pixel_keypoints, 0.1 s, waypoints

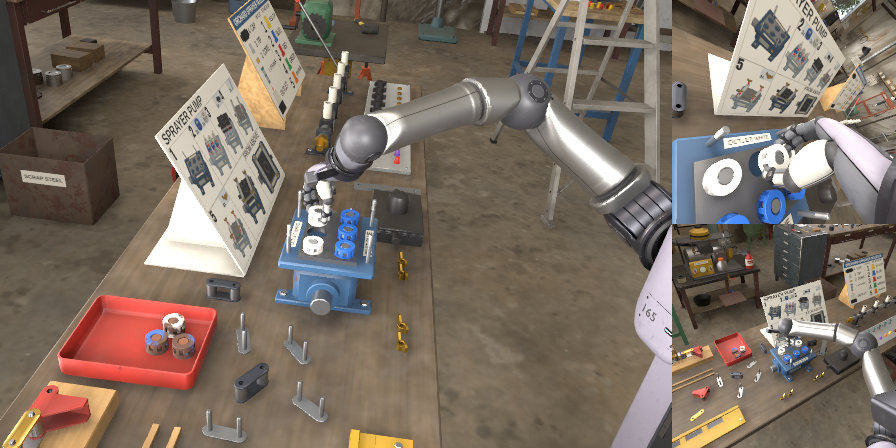R -31 -22 1036, -8 85 52, -48 -49 72, 27, tips 12 18 104, 20 58 105, 5 58 106, -8 36 47. Base. Camera 677, 8 -85 -52

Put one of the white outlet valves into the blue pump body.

R486386501486487506477474496t501517496i499492498m500491497r500499500 B499500500
